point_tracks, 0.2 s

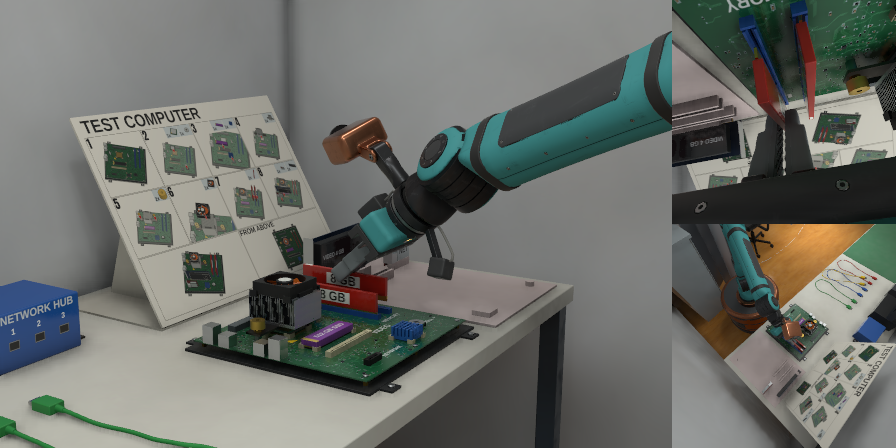R 12 61 1246, -62 57 55, -55 18 -81, 5. Camera 388, -1 -98 -22
0: (403.2, 217.6, 1.181)
1: (349.0, 266.9, 1.256)
2: (338.9, 271.1, 1.236)

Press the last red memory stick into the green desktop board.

0: (404.0, 222.7, 1.183)
1: (348.5, 272.3, 1.256)
2: (340.5, 275.7, 1.239)
